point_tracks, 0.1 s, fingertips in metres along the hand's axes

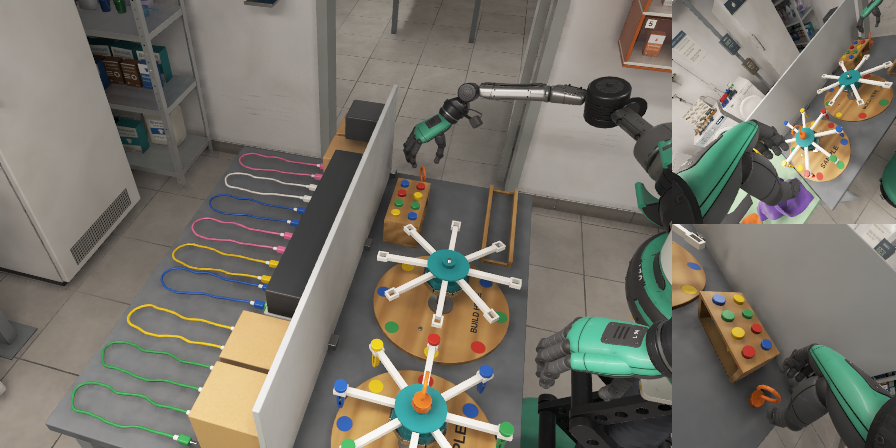R 252 -178 1530, 0 73 68, -98 15 -16, 52, tips 15 13 125, 21 80 125, 4 80 125, -13 81 121, -28 83 109. L 308 192 677, 1 73 69, 79 41 -45, 46, tips 15 -16 125, 21 -77 126, 4 -77 125, -12 -78 122, -28 -80 109. Base. Camera 1023, -1 -73 -68
0: (429.1, 123.5, 1.448)
1: (436.3, 158.3, 1.535)
2: (412.1, 161.6, 1.524)
3 thumb: (0.015, 0.013, 0.125)
4 index: (0.021, 0.080, 0.125)
5 middle: (0.004, 0.080, 0.125)
6 ring: (-0.013, 0.081, 0.121)
7 little: (-0.028, 0.083, 0.109)
10: (614.2, 318.4, 0.595)
11: (607.5, 391.2, 0.662)
12: (555.3, 362.7, 0.692)
13 thumb: (0.015, -0.016, 0.125)
14 index: (0.021, -0.077, 0.126)
15 middle: (0.004, -0.077, 0.125)
16 ring: (-0.012, -0.078, 0.122)
17 little: (-0.028, -0.080, 0.109)
base: (0.000, 0.000, 0.000)

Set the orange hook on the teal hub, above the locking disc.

0: (429.2, 125.1, 1.451)
1: (436.2, 159.5, 1.539)
2: (412.1, 162.9, 1.528)
3 thumb: (0.015, 0.012, 0.124)
5 middle: (0.004, 0.079, 0.125)
10: (614.4, 318.5, 0.595)
11: (608.0, 391.4, 0.662)
12: (555.3, 362.7, 0.692)
13 thumb: (0.015, -0.016, 0.124)
15 middle: (0.004, -0.076, 0.125)
